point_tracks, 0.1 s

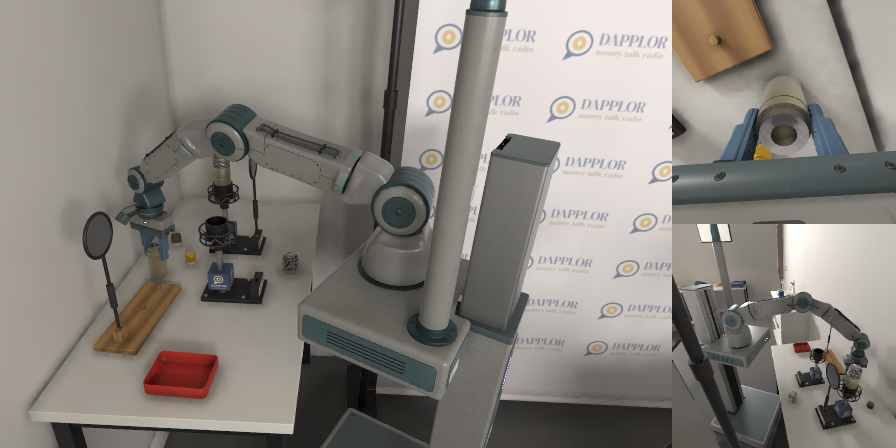R -496 80 1338, -5 88 46, -91 -23 34, 47. Base. Camera 786, 4 -88 -47
0: (149.9, 213.2, 1.282)
1: (165.1, 255.1, 1.327)
2: (145.9, 249.0, 1.349)
base: (0.000, 0.000, 0.000)

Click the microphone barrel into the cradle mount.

0: (149.0, 205.9, 1.272)
1: (163.1, 247.9, 1.318)
2: (146.1, 242.8, 1.338)
